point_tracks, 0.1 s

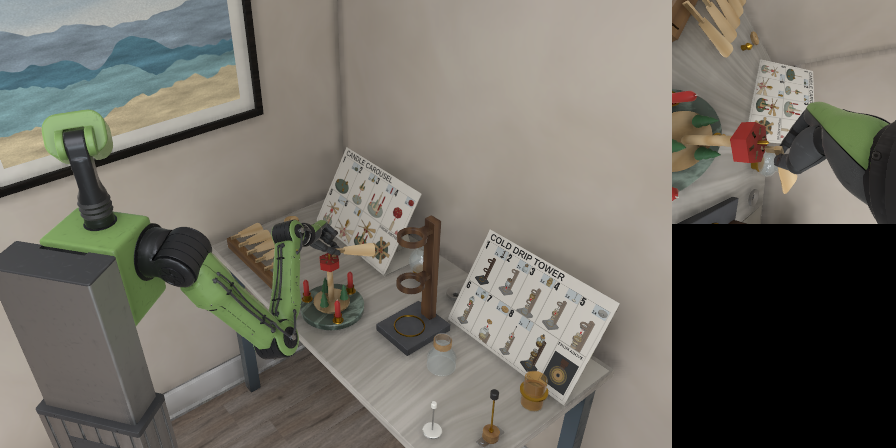R 1 73 1844, 73 52 44, -4 -61 79, 0, tips 15 37 125, 16 55 126, 6 44 65, -10 42 58. Base. Camera 2052, -4 -83 -55
0: (304.4, 226.7, 1.792)
1: (335.4, 250.3, 1.836)
2: (335.1, 246.0, 1.852)
3: (0.015, 0.037, 0.125)
4: (0.016, 0.055, 0.126)
5: (0.006, 0.044, 0.065)
6: (-0.010, 0.042, 0.058)
base: (0.000, 0.000, 0.000)

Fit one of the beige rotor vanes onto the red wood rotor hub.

0: (304.7, 227.3, 1.798)
1: (336.1, 250.6, 1.841)
2: (335.7, 246.4, 1.857)
3: (0.017, 0.043, 0.123)
4: (0.017, 0.049, 0.123)
